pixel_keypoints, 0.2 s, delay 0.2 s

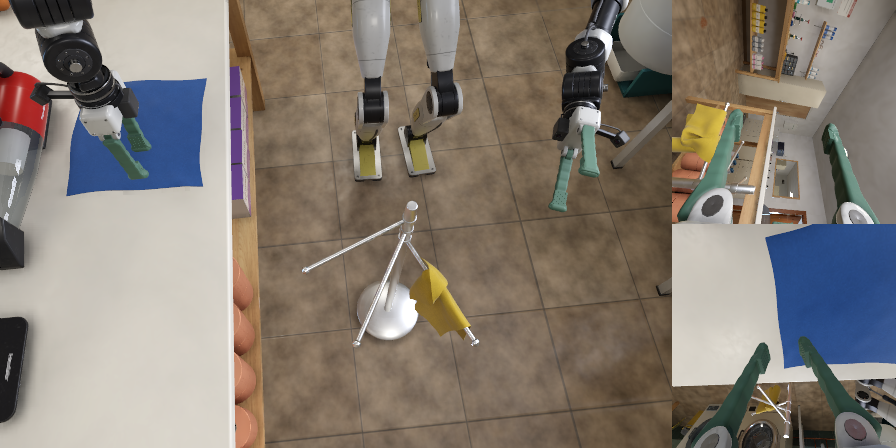R -352 -118 915, 5 50 86, -10 -86 50, 46. L 451 -67 980, -27 87 -41, 1 -43 -91, 124. Camera 1744, -3 -40 -91

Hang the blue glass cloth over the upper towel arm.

R257348535285429540289384533 L738372500
